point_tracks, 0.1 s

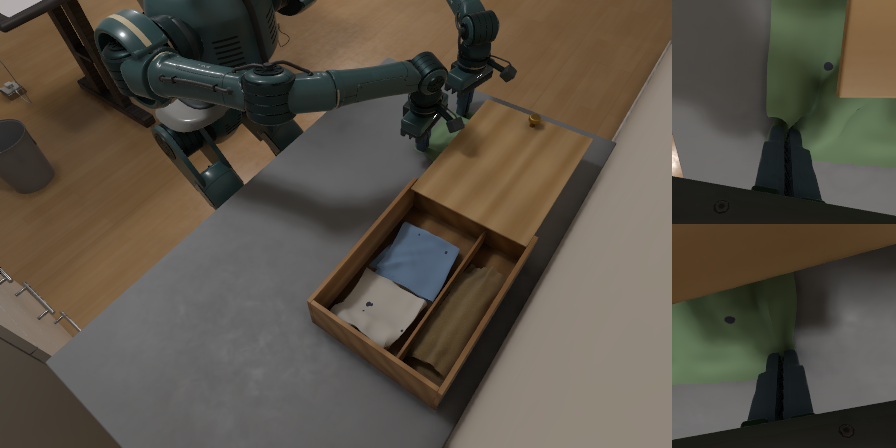R 198 -182 1014, 13 48 87, -62 72 -31, 3. L 309 -280 1084, 6 59 81, -77 54 -33, 3. Base. Camera 739, -6 -59 -80
0: (424.0, 105.9, 0.910)
1: (424.6, 139.9, 1.017)
2: (419.1, 146.6, 1.010)
10: (470.7, 64.9, 0.987)
11: (458.6, 110.1, 1.080)
12: (465.0, 105.8, 1.088)
base: (0.000, 0.000, 0.000)

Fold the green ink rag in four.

0: (424.2, 106.1, 0.910)
1: (424.9, 139.8, 1.018)
2: (418.9, 147.0, 1.010)
10: (470.1, 66.7, 0.991)
11: (457.6, 111.6, 1.084)
12: (464.6, 106.9, 1.093)
